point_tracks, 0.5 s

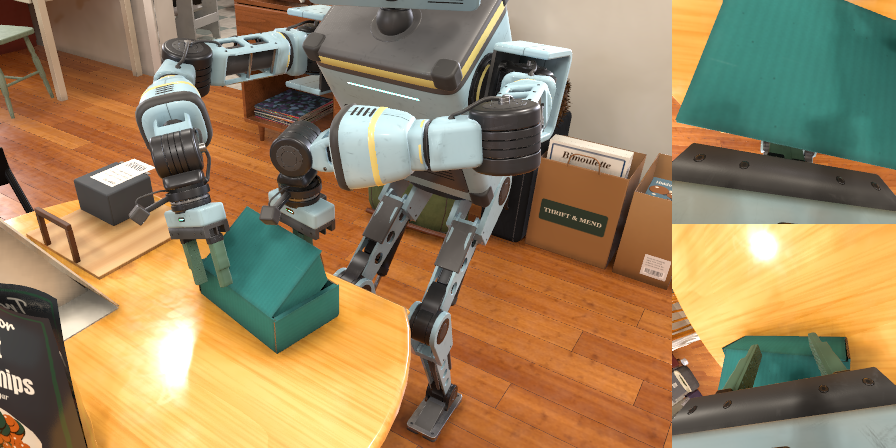R -204 88 1022, 23 96 18, -68 2 73, 66. L -55 59 1072, 2 84 54, -72 -36 59, 0. Base. Camera 690, 0 -85 -52
0: (191.2, 206.3, 1.000)
1: (225.5, 277.6, 0.990)
2: (197.4, 275.5, 1.053)
10: (299.7, 197.2, 1.008)
11: (299.1, 255.2, 1.078)
12: (307.1, 259.8, 1.066)
base: (0.000, 0.000, 0.000)

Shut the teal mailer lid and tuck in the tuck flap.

0: (182.1, 171.7, 1.009)
1: (214.5, 238.4, 1.023)
2: (209.2, 239.1, 1.039)
10: (299.8, 199.5, 1.009)
11: (299.4, 257.3, 1.080)
12: (307.5, 261.9, 1.068)
